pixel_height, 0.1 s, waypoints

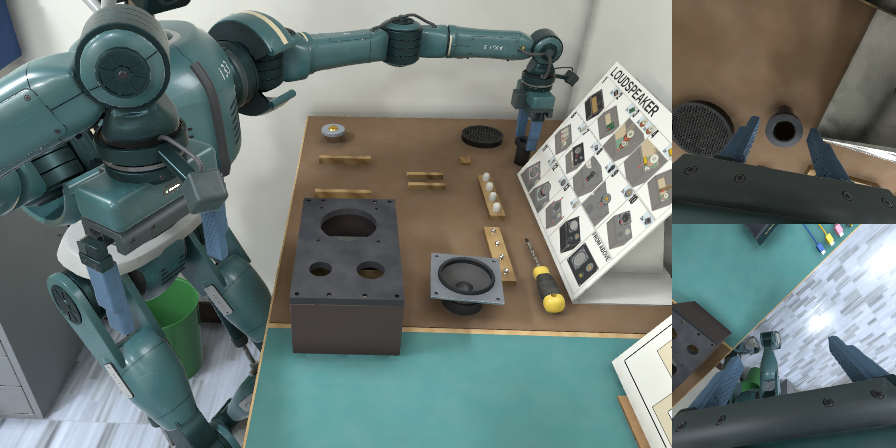R -151 347 410, 0 100 0, -53 0 -85, 110. L 432 592 1196, 0 100 0, 7 0 -100, 62. Base. Camera 656, 0 57 82, 100 0 0

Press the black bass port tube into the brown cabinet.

R171278309500500500500 L525137064500500500460 B500501500
